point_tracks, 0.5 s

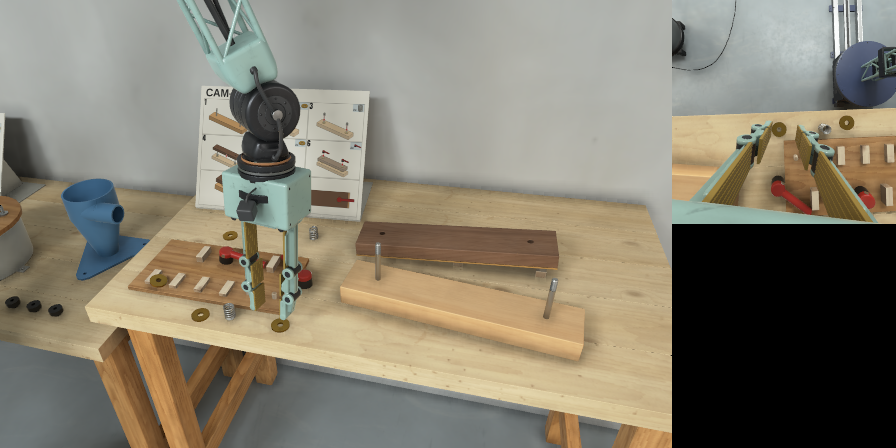R -113 132 915, -2 90 44, -90 -21 38, 48. Camera 1490, -4 -84 -55
0: (268.5, 237.4, 0.863)
1: (287.6, 303.0, 0.902)
2: (254.7, 292.9, 0.928)

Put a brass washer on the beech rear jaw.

0: (271.2, 242.7, 0.862)
1: (290.3, 308.1, 0.901)
2: (257.3, 297.8, 0.927)
